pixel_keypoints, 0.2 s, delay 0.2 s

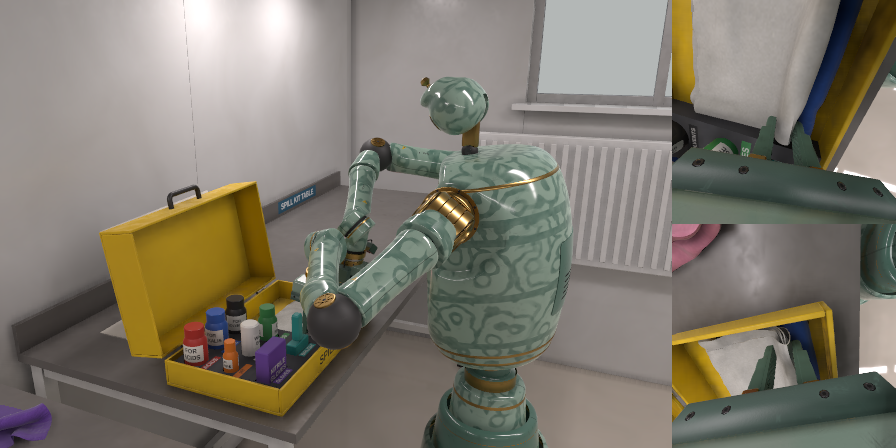R 16 199 1453, -15 92 36, 89 28 -35, 23. L -53 243 1317, -15 92 36, 90 28 -34, 23. Base. Camera 667, -1 -96 -30

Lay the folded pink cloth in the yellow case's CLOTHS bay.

R512544497499606496514613496 L482578498487655494467645497 B500500500
